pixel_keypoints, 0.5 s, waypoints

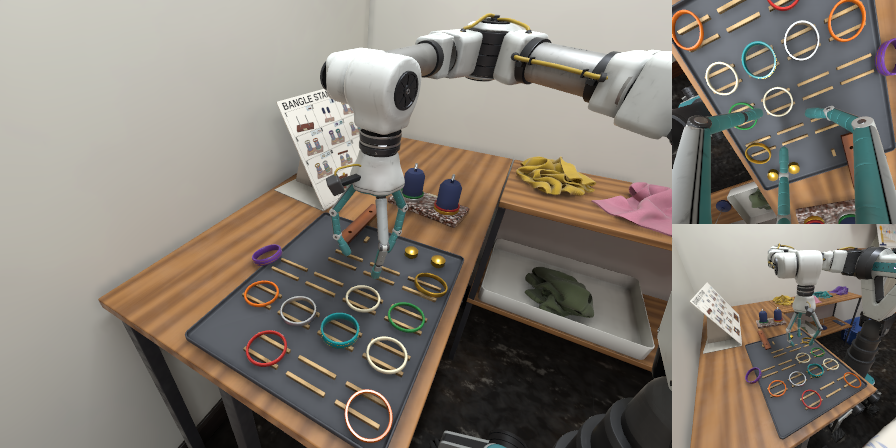R 62 58 604, -1 82 57, -12 -56 82, 73, tips 0 -43 199, 37 21 199, -37 21 199. Camera 485, 1 -83 -56

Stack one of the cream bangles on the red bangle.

R532500498534612493523555501t500500500i500500500m499500500
